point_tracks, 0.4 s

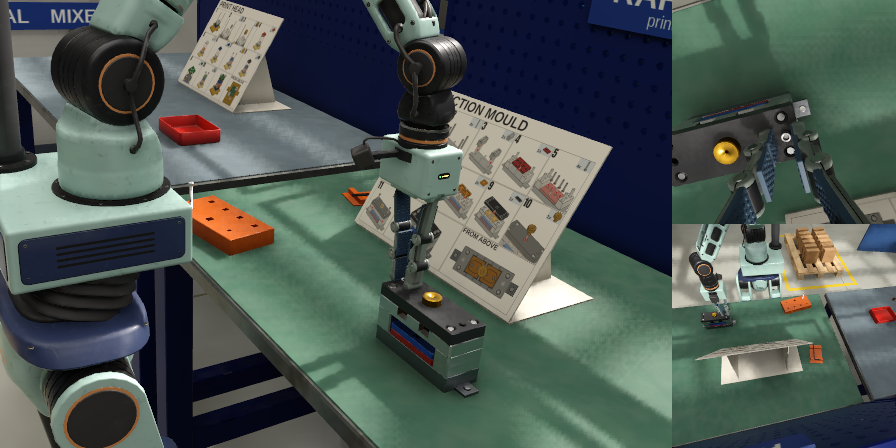R 97 63 1011, -7 92 39, -54 -36 76, 18. Base. Camera 548, 8 -92 -39
0: (416.1, 186.9, 0.965)
1: (414.6, 274.8, 0.997)
2: (397.8, 263.6, 1.025)
base: (0.000, 0.000, 0.000)

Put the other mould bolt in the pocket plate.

0: (415.7, 185.0, 0.964)
1: (414.3, 273.1, 0.996)
2: (397.3, 261.9, 1.024)
